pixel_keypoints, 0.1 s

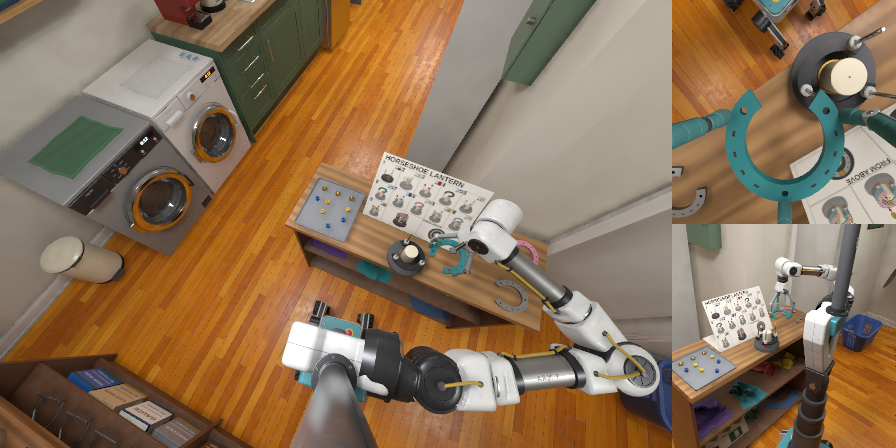R 402 110 864, 1 42 91, -1 -91 42, 122, tips 0 -66 199, 59 34 200, -59 35 200. Base. Camera 1014, -1 -42 -91

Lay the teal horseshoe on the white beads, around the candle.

R618520496597563504608516489t500523500i470482499m530481499
